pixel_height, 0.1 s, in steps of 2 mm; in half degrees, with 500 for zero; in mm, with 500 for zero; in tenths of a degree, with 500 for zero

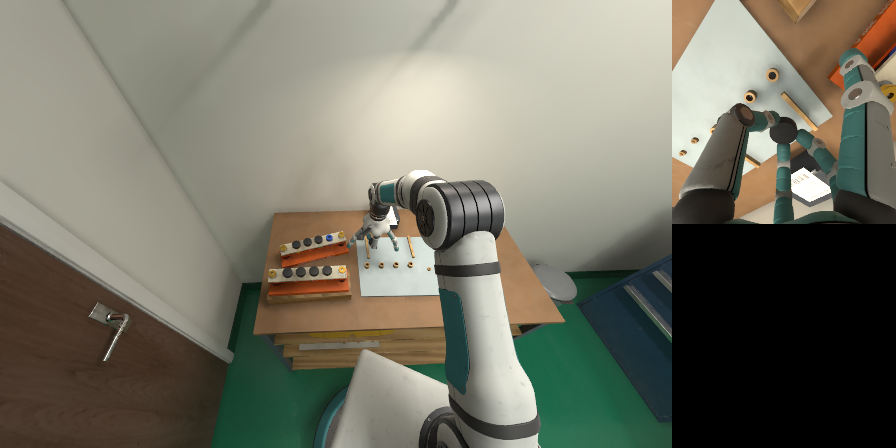R 148 770 566, 1 100 -1, 9 1 100, 30, tips 0 -22 146, 93 -30 143, 13 18 146, -14 19 146, -89 -29 145. Base. Camera 1738, 0 76 65, 100 0 0

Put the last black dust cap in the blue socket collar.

R359238484500483501485t500513493i497501502m493490494r508490494l500500500
